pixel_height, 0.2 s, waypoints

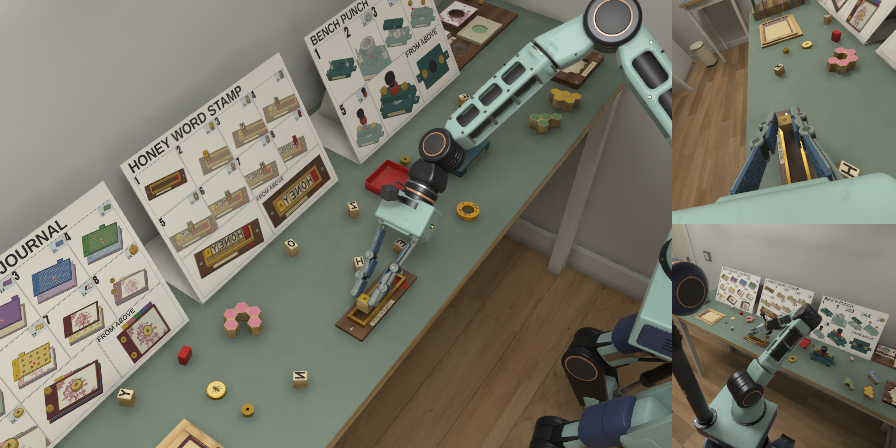R 66 1108 904, -46 61 -65, -81 1 59, 23. Base. Camera 1175, 1 72 69, 100 -1 0

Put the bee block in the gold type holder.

R367292062500500500490
